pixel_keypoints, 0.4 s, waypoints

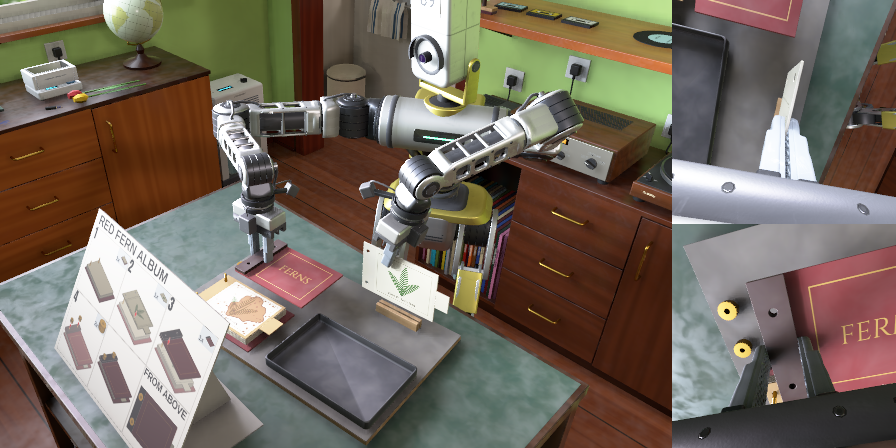R -163 64 1339, -1 83 55, 78 35 -51, 29. L 104 68 1194, -21 71 67, 63 -43 65, 1. Base. Camera 1718, 1 -83 -56

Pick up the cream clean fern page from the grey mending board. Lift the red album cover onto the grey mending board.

R437487529433549526446558530 L569485500554547499550553502 B500500500
